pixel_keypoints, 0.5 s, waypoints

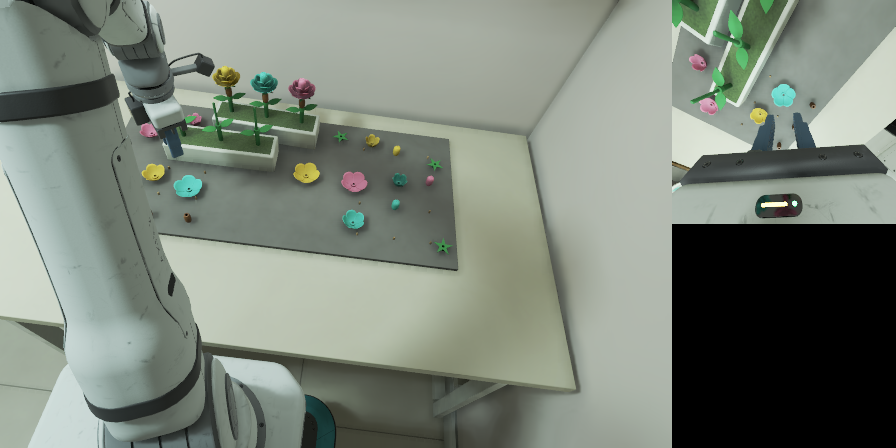R -298 -146 761, -9 53 84, 55 73 -41, 26. Base. Camera 738, 8 -54 -84

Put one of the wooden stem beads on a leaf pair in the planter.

R331408552341458543355481548
